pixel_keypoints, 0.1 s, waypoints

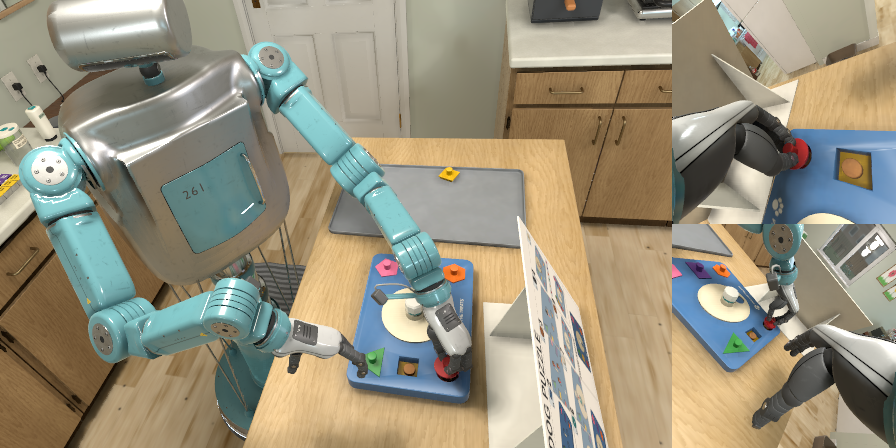R -17 243 805, 14 72 68, 99 -7 -13, 96, tips 15 -12 123, 21 106 124, 4 106 125. L 209 257 884, 14 72 68, -53 -53 66, 7, tips 15 -33 124, 24 -57 125, 6 -54 125. Base. Camera 883, -14 -72 -68

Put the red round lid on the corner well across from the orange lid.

R477652501t500500500 L611653515606704508614714512t500487496i498507498m500507496 B500500500
